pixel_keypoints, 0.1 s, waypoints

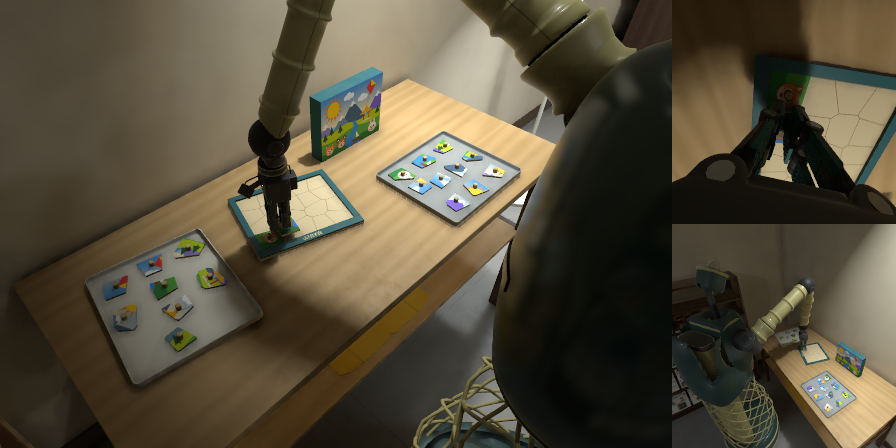R -136 -10 1152, 0 72 69, -34 -65 68, 11. Base. Camera 859, 0 -72 -69

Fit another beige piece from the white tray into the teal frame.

R440434507445496510443487503 B500500500
